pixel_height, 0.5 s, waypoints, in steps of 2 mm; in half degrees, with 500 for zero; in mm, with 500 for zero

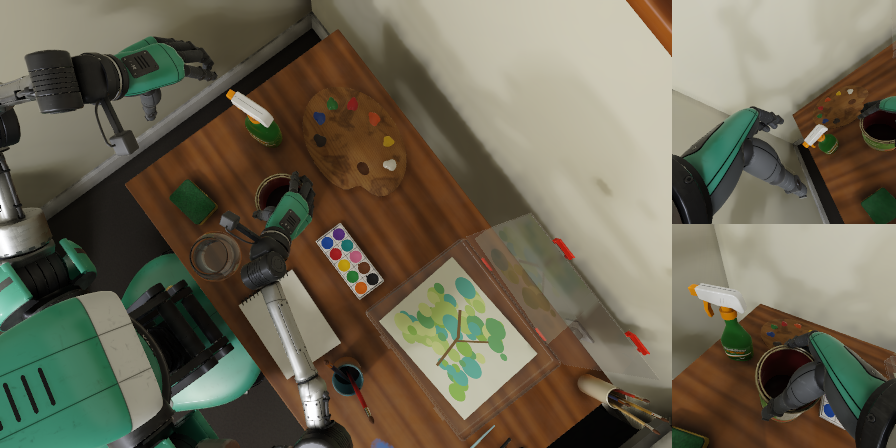R -114 1062 129, -32 88 36, 73 -1 68, 96, tips 15 -10 124, 21 106 124, 4 106 125, -12 104 122, -28 99 105. L -242 805 263, 0 100 0, -80 0 -60, 96, tips 15 12 123, 21 -106 124, 4 -106 125, -13 -107 122, -28 -104 102. Camera 1980, 1 100 7, 100 -1 0

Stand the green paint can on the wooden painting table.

R270203457499497500490t499531504i499483504m500487501r502495501l500500500 L179092587500500500500
